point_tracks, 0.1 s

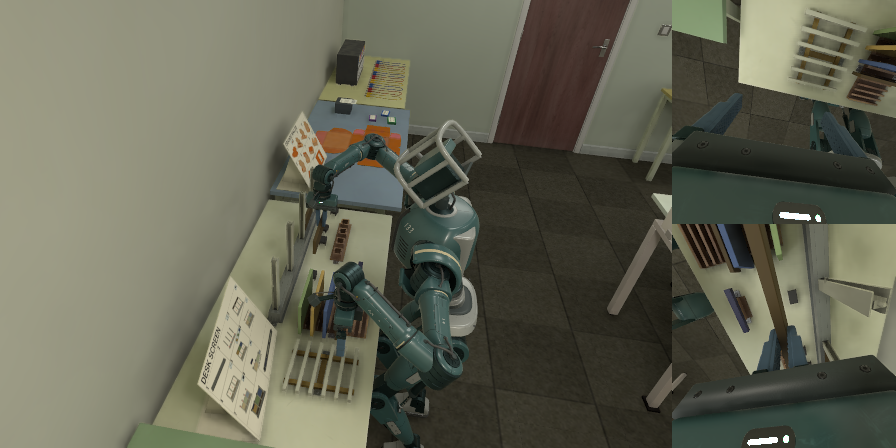R -56 -5 1802, -5 81 58, -99 -13 10, 11. L 21 299 1283, -5 81 58, 15 -57 81, 110. Base. Camera 1342, 5 -81 -58
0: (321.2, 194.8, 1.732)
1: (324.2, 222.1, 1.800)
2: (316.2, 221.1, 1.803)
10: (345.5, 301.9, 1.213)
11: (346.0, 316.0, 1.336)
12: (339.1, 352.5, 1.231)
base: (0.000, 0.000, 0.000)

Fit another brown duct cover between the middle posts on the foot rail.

0: (313.9, 183.0, 1.751)
1: (315.7, 210.2, 1.819)
2: (310.6, 209.6, 1.821)
